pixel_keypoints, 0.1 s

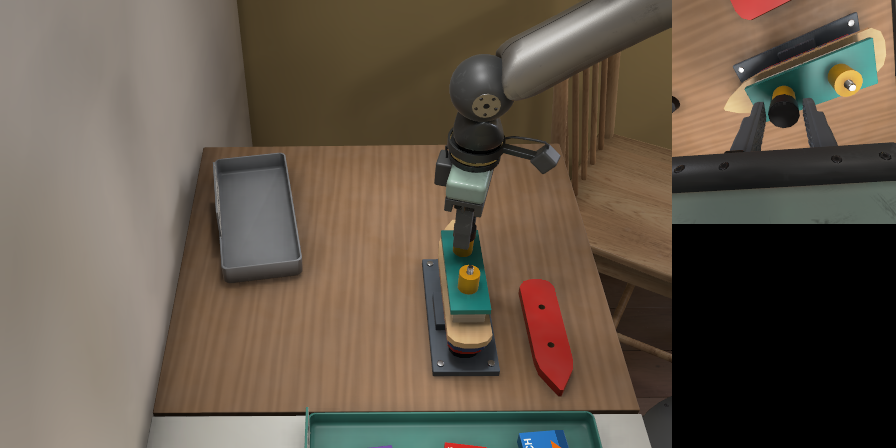R 173 5 1121, 1 73 69, -30 66 -69, 38. Base. Camera 929, -2 -72 -69

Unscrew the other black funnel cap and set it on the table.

R636401500640489496614522505 B500500500
